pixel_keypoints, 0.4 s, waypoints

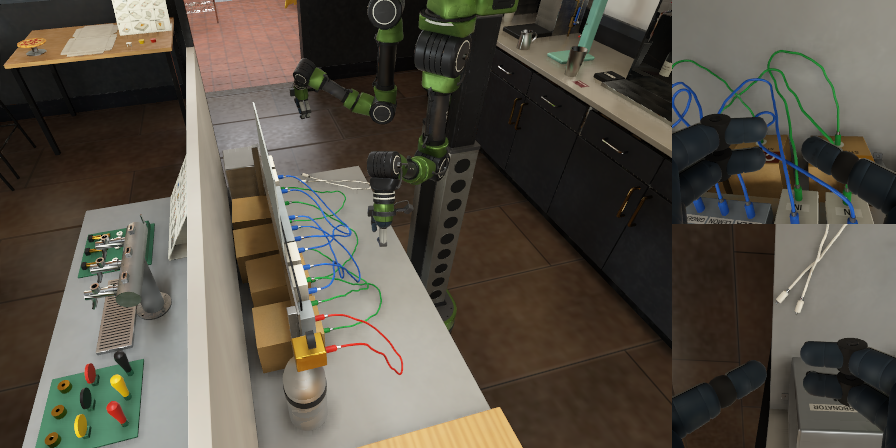R -147 -475 1902, 2 75 66, 40 60 -69, 23, tips 0 -20 130, 12 19 130, -12 20 130. L 127 36 1284, -3 62 78, 6 78 -62, 23, tips 0 20 130, 12 -19 130, -12 -19 131. Base. Camera 1229, -2 -75 -66

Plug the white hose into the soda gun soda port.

R464299503464335502467341502t500499500i500500500m500500500 L545476502541521504541508500t500500500i500500500m500500500 B500500500
